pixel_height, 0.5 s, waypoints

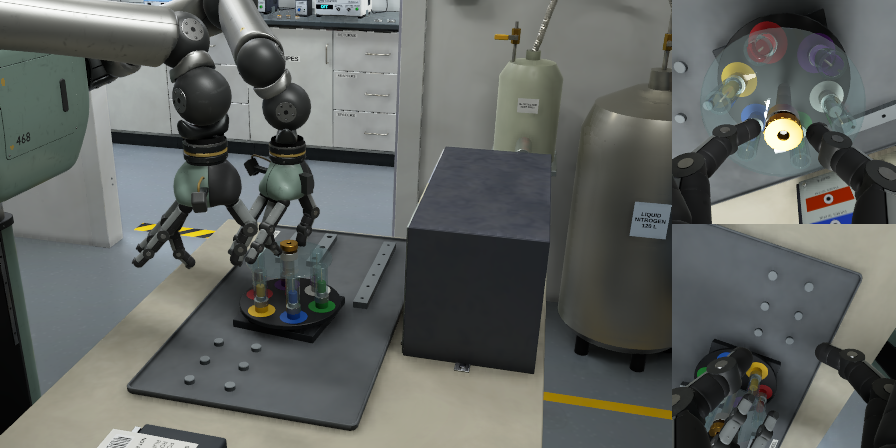R -176 464 992, 0 100 0, -99 0 -11, 49, tips 0 -34 144, 23 100 132, 0 32 146, -23 100 131. L -78 524 1179, 0 100 0, 70 0 71, 35, tips 0 27 145, 23 -100 131, 0 -26 147, -23 -102 129. Base. Camera 670, 0 38 92, 100 0 0

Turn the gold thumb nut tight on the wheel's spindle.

R211255206500500500501t500500500i500503497m500500500r500503497 L288241146500502500489t500495500i500498498m500506500r500501501 B500500500
